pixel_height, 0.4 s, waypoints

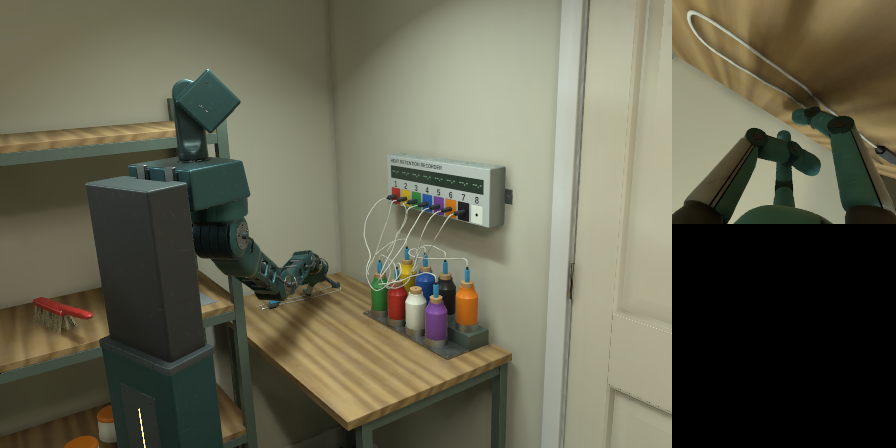R -143 711 1914, -31 69 66, -85 11 -52, 30, tips 0 29 106, 17 10 152, -17 10 153. Base. Camera 755, -1 25 97, 100 5 0

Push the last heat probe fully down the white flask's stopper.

R306289026500500500500t500500500i500501500m500500500 B500500500
